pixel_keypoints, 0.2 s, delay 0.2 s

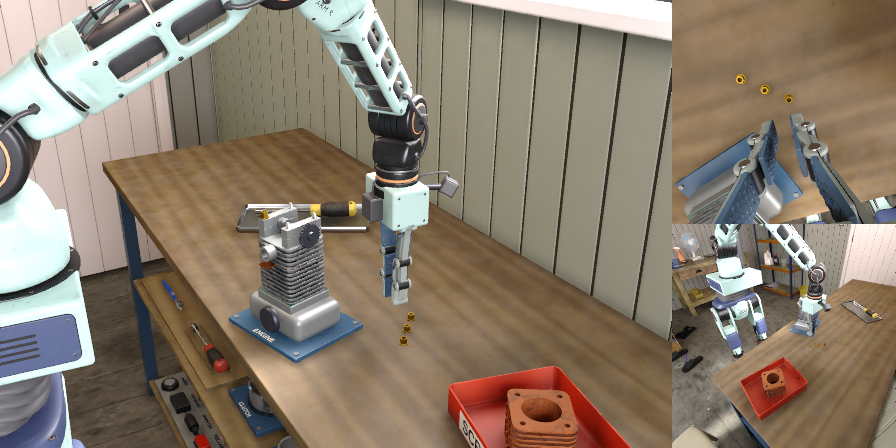R 93 101 1183, 2 91 41, 40 37 -84, 18. Base. Camera 680, -3 -91 -41

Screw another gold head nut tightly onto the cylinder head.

R568540516560631514574647517
